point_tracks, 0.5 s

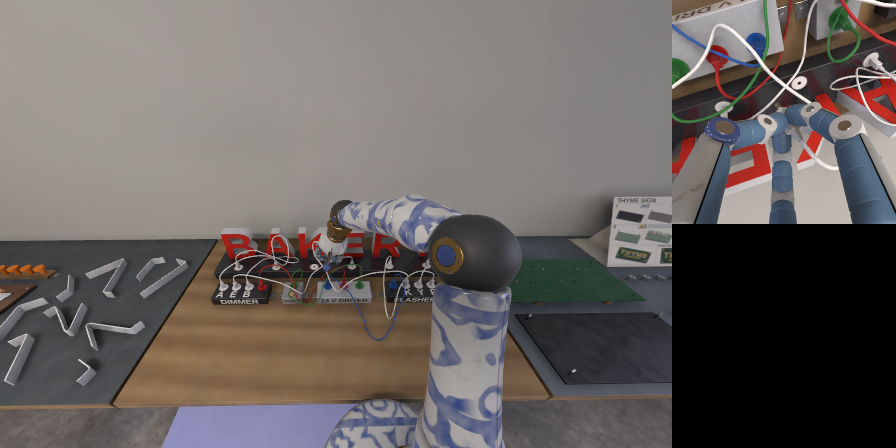R -30 111 766, -21 54 82, -71 -66 25, 3, tips 0 -5 143, 11 3 146, -11 4 146. Base. Camera 717, 0 -82 -58
0: (333.4, 238.7, 0.668)
1: (328.6, 257.8, 0.763)
2: (324.0, 253.2, 0.769)
3: (0.000, -0.005, 0.143)
4: (0.011, 0.003, 0.146)
5: (-0.011, 0.004, 0.146)
base: (0.000, 0.000, 0.000)

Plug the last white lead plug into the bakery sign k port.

0: (325.7, 247.2, 0.771)
1: (317.1, 257.0, 0.874)
2: (313.3, 252.6, 0.875)
3: (0.000, 0.003, 0.138)
4: (-0.013, -0.004, 0.131)
5: (0.011, -0.005, 0.132)
